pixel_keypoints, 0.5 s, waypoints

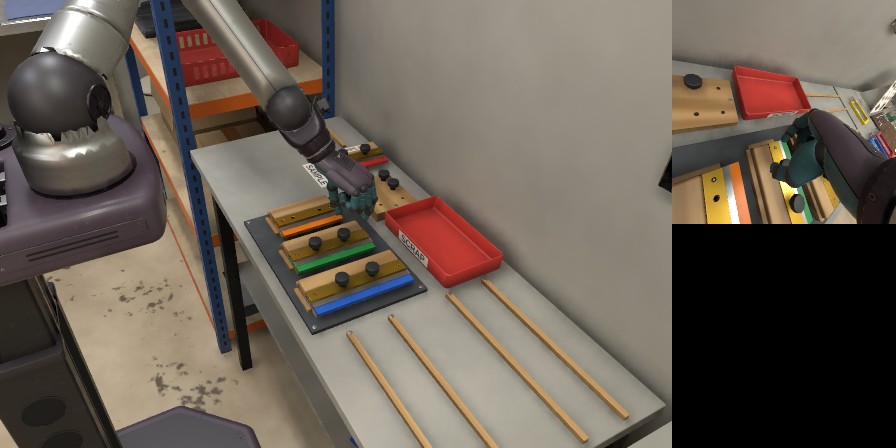R 31 -24 1054, 0 79 61, 95 19 -24, 23, tips 15 21 124, 15 73 125, 7 44 74, -10 40 66, -21 39 59. Base. Camera 1552, 0 -79 -61

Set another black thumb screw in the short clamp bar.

R551348596538428580559422600t500500500i500499500m500500500r500500499l500500500
